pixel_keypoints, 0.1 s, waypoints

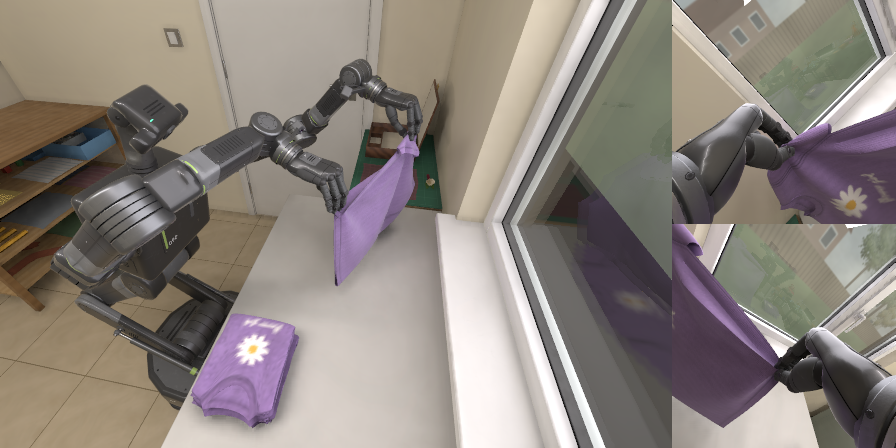R 5 -48 698, 35 81 47, 83 -4 -55, 0, tips 15 38 125, 21 49 125, 5 50 126, -12 46 122, -27 49 110. L 202 -241 828, 40 83 39, -75 5 66, 0, tips 17 -38 124, 22 -51 126, 7 -48 124, -12 -47 122, -28 -49 109. Base. Camera 749, 1 -75 -66

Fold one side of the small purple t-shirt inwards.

R496390465514462469522460470t507546472i497474485m500485491r500500500l500500500 L560290490573356492580352493t505457474i496527486m498510494l500500500 B500500500
